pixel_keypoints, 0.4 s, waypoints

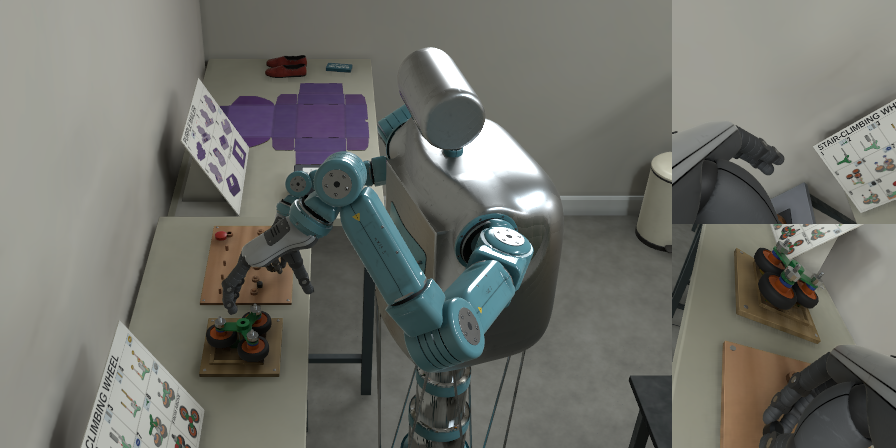R -146 109 2284, 0 82 58, -61 46 -65, 7, tips 15 35 124, 24 56 125, 6 57 125. L -99 105 1317, 0 82 58, 96 -16 24, 96, tips 15 12 123, 21 -106 124, 4 -106 125. Base. Camera 1437, 0 -82 -58

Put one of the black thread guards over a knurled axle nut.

R425517426429574428426580429t502514495i498493497m500494498 L430506500 B500500500
